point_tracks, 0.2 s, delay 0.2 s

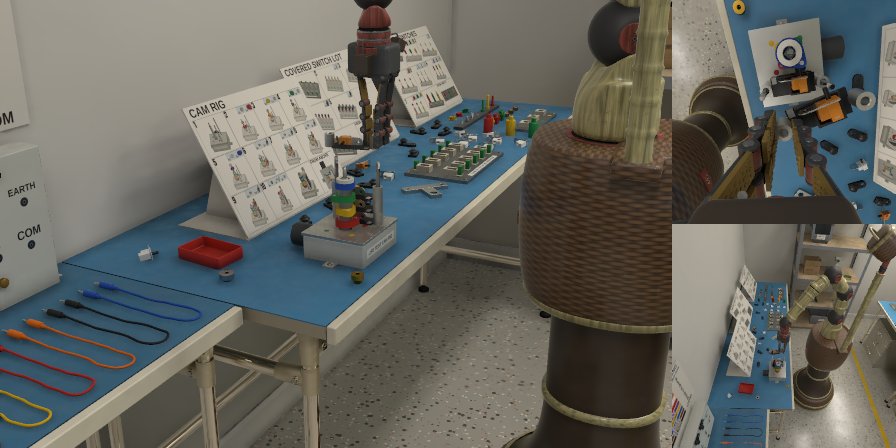R 75 -174 1553, 3 93 37, -81 -20 55, 17. Base. Camera 615, -2 -93 -35
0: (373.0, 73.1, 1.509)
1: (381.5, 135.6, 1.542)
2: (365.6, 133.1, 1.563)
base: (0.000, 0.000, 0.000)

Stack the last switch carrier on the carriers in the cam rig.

0: (375.1, 80.4, 1.474)
1: (380.9, 144.5, 1.506)
2: (370.4, 141.7, 1.527)
